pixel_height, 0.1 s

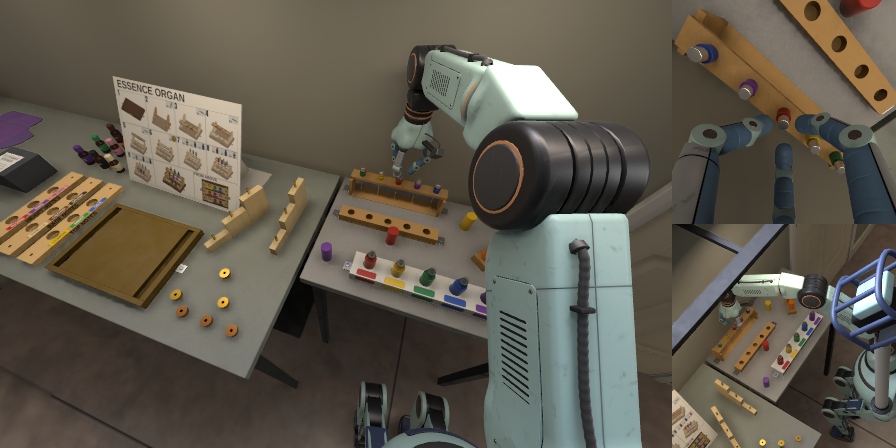R 181 464 524, 0 100 0, -99 0 11, 26, tips 0 -21 147, 18 10 146, -18 10 147. Base. Camera 592, 0 81 59, 100 0 0

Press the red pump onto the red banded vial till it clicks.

R401168126501500500501t500499500i500500501m500500500 B500500500
